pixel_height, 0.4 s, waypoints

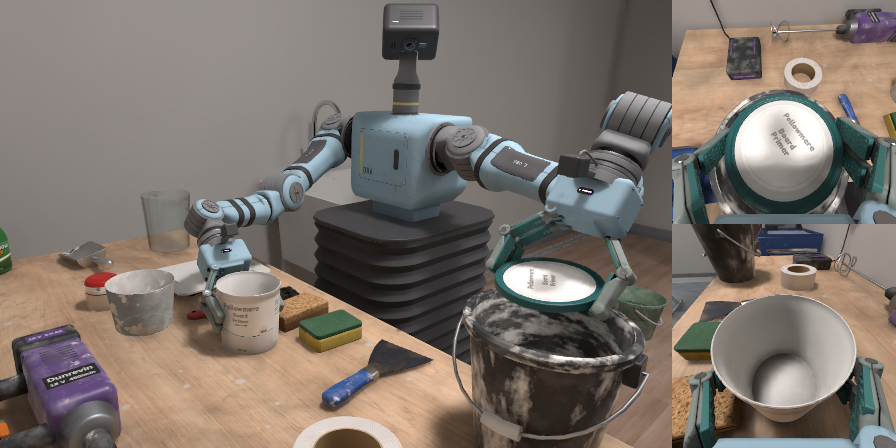R -139 380 783, 48 50 -72, -83 0 -56, 98. L 237 230 535, -51 80 -33, -57 -3 82, 115. Camera 435, 0 28 96, 100 -1 0

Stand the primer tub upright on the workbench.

R249313052500500501488 L544293203500499499480
